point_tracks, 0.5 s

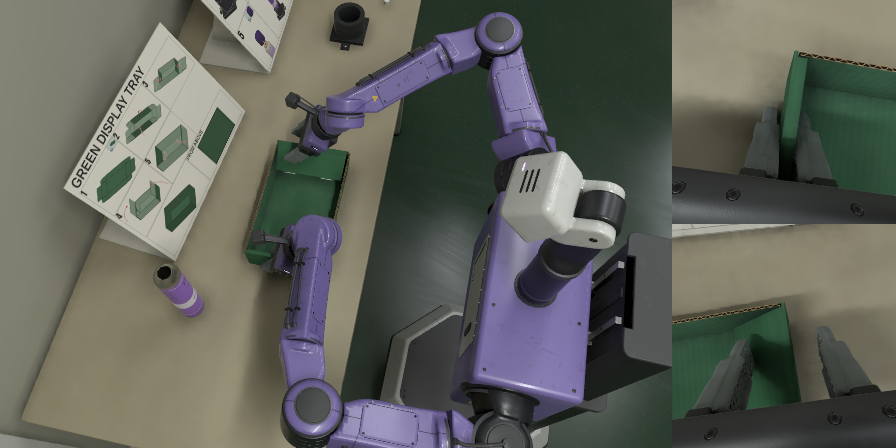R -93 -181 1362, -54 22 81, 20 -90 38, 59. L -144 83 1287, -52 28 80, 21 -87 44, 15. Base. Camera 1225, -3 -42 -91
0: (321.6, 125.9, 1.264)
1: (290.5, 159.2, 1.347)
2: (298.5, 129.8, 1.377)
10: (294.7, 247.3, 1.190)
11: (271.0, 254.1, 1.294)
12: (266.9, 268.4, 1.279)
base: (0.000, 0.000, 0.000)

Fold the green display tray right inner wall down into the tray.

0: (321.5, 134.8, 1.286)
1: (294.2, 159.5, 1.380)
2: (298.9, 140.2, 1.395)
10: (295.4, 247.7, 1.194)
11: (270.5, 255.1, 1.296)
12: (266.8, 268.3, 1.282)
